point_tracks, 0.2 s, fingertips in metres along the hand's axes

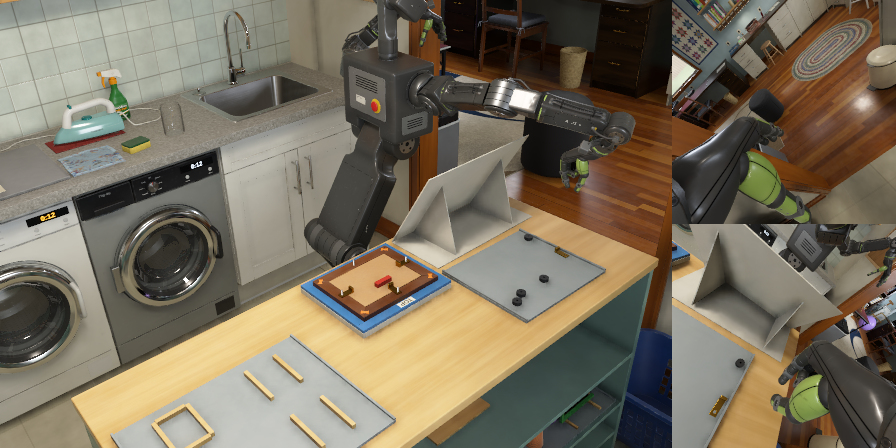R 646 -105 1808, 8 86 51, -55 -39 74, 6, tips 15 31 124, 15 62 126, 6 43 74, -10 40 66, -22 39 59. L 389 -736 2662, 6 86 50, -83 32 -46, 96, tips 15 12 123, 21 -106 124, 4 -106 125, -13 -107 122, -28 -104 102. Base. Camera 1061, -6 -86 -50
0: (576.2, 144.3, 1.747)
1: (575.3, 186.3, 1.798)
2: (567.5, 182.9, 1.818)
3 thumb: (0.015, 0.031, 0.124)
4 index: (0.015, 0.062, 0.126)
5 middle: (0.006, 0.043, 0.074)
6 ring: (-0.010, 0.040, 0.066)
7 little: (-0.022, 0.039, 0.059)
10: (432.3, 9.4, 2.602)
11: (420.7, 42.8, 2.635)
12: (442.7, 37.3, 2.688)
13 thumb: (0.015, 0.012, 0.123)
14 index: (0.021, -0.106, 0.124)
15 middle: (0.004, -0.106, 0.125)
16 ring: (-0.013, -0.107, 0.122)
17 little: (-0.028, -0.104, 0.102)
base: (0.000, 0.000, 0.000)

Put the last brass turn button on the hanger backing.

0: (568.5, 165.8, 1.757)
1: (568.5, 206.7, 1.809)
2: (560.7, 203.1, 1.829)
4 index: (0.015, 0.063, 0.126)
7 little: (-0.021, 0.039, 0.059)
10: (432.2, 9.4, 2.601)
11: (420.6, 42.8, 2.635)
12: (442.6, 37.2, 2.688)
